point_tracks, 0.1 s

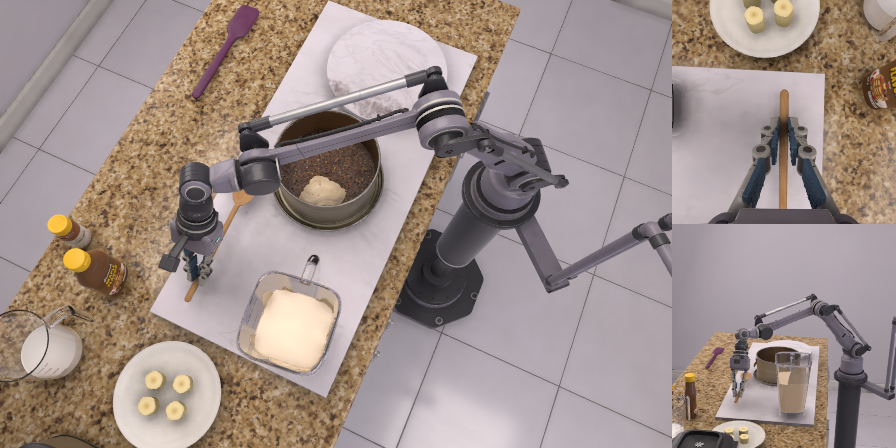R -261 95 972, -18 68 72, -92 -37 12, 11. Camera 1023, 0 -32 -95
0: (196.0, 230.9, 0.886)
1: (204.3, 276.1, 0.970)
2: (189.9, 269.8, 0.974)

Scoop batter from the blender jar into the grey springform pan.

0: (197.9, 229.6, 0.845)
1: (202.5, 280.1, 0.922)
2: (192.4, 276.4, 0.924)
